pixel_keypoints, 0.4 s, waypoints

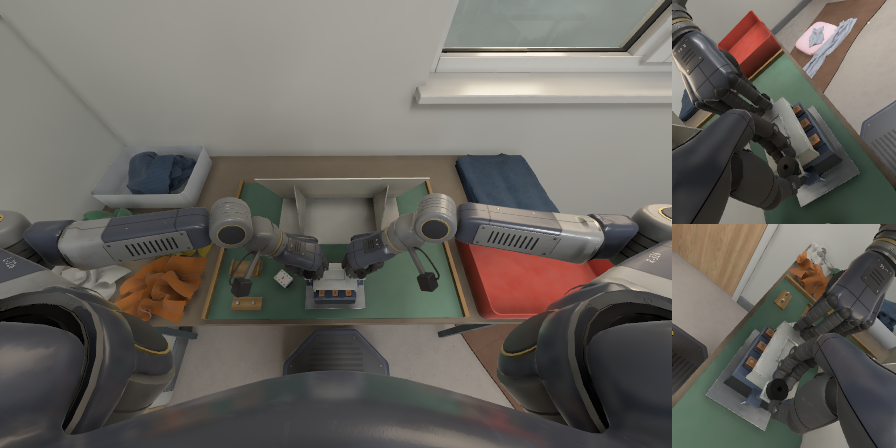R 64 117 556, 1 53 85, -100 5 -2, 17, tips 14 30 124, 24 65 125, 6 60 125, -10 40 61, -21 40 55. L -69 121 553, -1 53 85, -100 -2 0, 18, tips 15 -30 124, 24 -63 125, 7 -64 125, -10 -40 61, -21 -40 55. Base. Head 0 58. Camera 1472, 0 -53 -85

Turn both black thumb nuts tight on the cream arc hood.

R529539499528573492520566506t504512497i499494498m500495498r500501496l500501497 L466541501468566509475575494t501489497i499505499m500506498r500499496l500499497 B500500500
